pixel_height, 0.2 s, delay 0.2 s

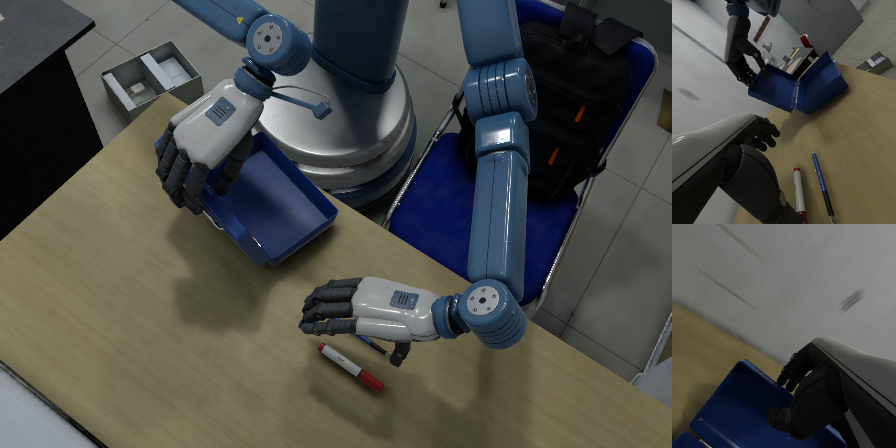R -149 968 586, -19 96 -20, -67 -28 -69, 40, tips 21 36 177, 30 97 178, 6 98 178, -18 98 173, -39 100 155. L 110 1102 394, -33 93 -14, 87 25 -43, 136, tips 22 18 174, 29 -163 168, 6 -152 177, -18 -153 171, -40 -150 144. Camera 1177, 6 87 48, 100 -7 0

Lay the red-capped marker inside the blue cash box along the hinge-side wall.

R208193209500500500501t500500500i500500500m500500500r500500500l500500500 L359353066474514500497t500482504i500513505m500506500r500500500l500500500
